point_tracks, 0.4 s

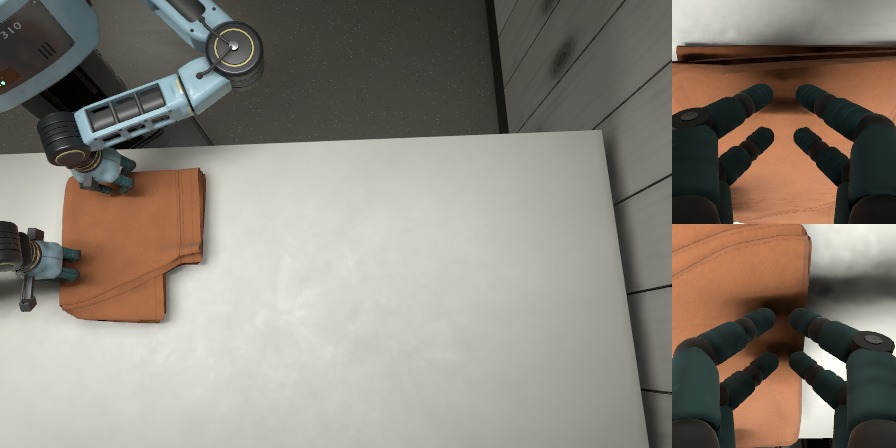R -527 86 1121, 1 22 97, -100 3 0, 9, tips 19 -14 131, 19 11 130, -19 11 130, -19 -12 130. L -434 -86 1142, 0 22 98, 100 -1 1, 15, tips 19 16 131, 19 -15 131, -19 -15 131, -19 16 131. Base. Camera 1188, 0 -22 -98
0: (28.9, 257.0, 1.004)
1: (68.6, 267.2, 1.121)
2: (53.7, 267.7, 1.121)
3: (0.019, -0.014, 0.131)
4: (0.019, 0.011, 0.130)
5: (-0.019, 0.011, 0.130)
6: (-0.019, -0.012, 0.130)
10: (89.0, 159.0, 1.025)
11: (122.9, 179.0, 1.142)
12: (105.1, 179.2, 1.142)
13: (0.019, 0.016, 0.131)
14: (0.019, -0.015, 0.131)
15: (-0.019, -0.015, 0.131)
16: (-0.019, 0.016, 0.131)
base: (0.000, 0.000, 0.000)

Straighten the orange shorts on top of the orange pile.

0: (30.5, 238.2, 1.010)
1: (70.8, 250.1, 1.127)
2: (54.0, 250.7, 1.127)
3: (0.019, -0.015, 0.131)
4: (0.019, 0.015, 0.131)
5: (-0.019, 0.014, 0.131)
6: (-0.019, -0.015, 0.131)
10: (133.7, 156.4, 1.026)
11: (163.2, 176.4, 1.143)
12: (145.4, 176.8, 1.143)
13: (0.019, 0.015, 0.131)
16: (-0.019, 0.015, 0.131)
